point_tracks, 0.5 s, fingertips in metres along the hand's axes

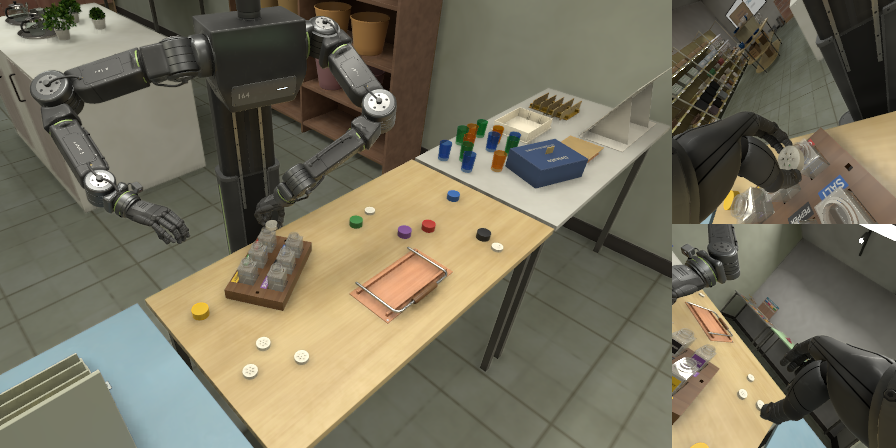R -383 32 1115, 45 80 40, 82 -20 -54, 55, tips 13 6 105, 18 73 106, 3 73 105, -10 73 102, -23 75 92. L -186 -3 1358, -2 78 62, 95 21 -24, 29, tips 12 -18 104, 20 -59 106, 5 -60 106, -8 -36 47, -18 -35 43. Base. Camera 970, 2 -79 -61
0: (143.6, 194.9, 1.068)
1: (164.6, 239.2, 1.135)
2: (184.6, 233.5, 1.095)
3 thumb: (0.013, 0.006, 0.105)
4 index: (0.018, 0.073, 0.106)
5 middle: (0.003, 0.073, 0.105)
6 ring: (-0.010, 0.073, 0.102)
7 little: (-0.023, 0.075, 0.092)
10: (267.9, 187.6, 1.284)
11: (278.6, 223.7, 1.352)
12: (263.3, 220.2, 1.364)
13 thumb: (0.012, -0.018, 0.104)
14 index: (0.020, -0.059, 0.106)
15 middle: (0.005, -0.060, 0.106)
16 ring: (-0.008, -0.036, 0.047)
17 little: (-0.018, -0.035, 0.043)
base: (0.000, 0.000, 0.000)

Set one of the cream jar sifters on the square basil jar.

0: (143.7, 194.7, 1.068)
1: (164.6, 239.0, 1.136)
2: (184.7, 233.3, 1.095)
10: (250.7, 197.3, 1.232)
11: (260.3, 233.9, 1.302)
12: (249.0, 231.2, 1.310)
13 thumb: (0.014, -0.033, 0.102)
14 index: (0.019, -0.053, 0.104)
15 middle: (0.005, -0.053, 0.104)
